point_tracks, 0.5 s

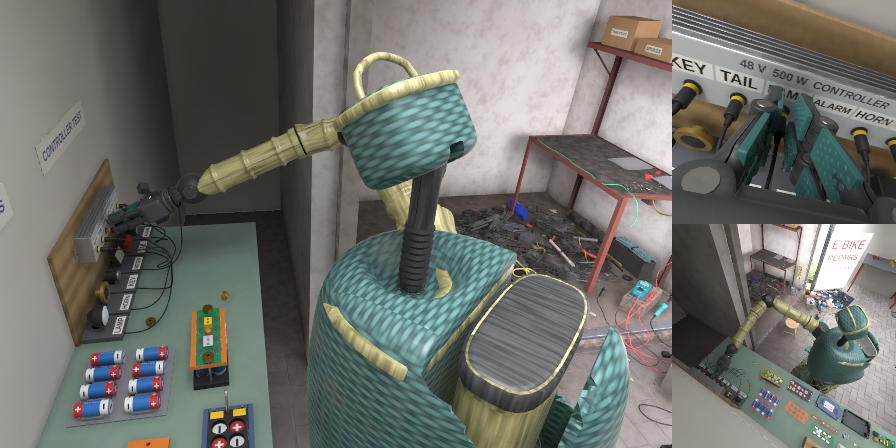R -606 -4 1330, -92 40 4, -18 -50 85, 12. Base. Camera 896, 4 -86 -50
0: (155.7, 204.2, 1.325)
1: (115.6, 224.5, 1.316)
2: (118.0, 218.7, 1.343)
base: (0.000, 0.000, 0.000)

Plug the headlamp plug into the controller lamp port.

0: (151.8, 204.6, 1.323)
1: (112.0, 223.7, 1.319)
2: (113.5, 220.1, 1.336)
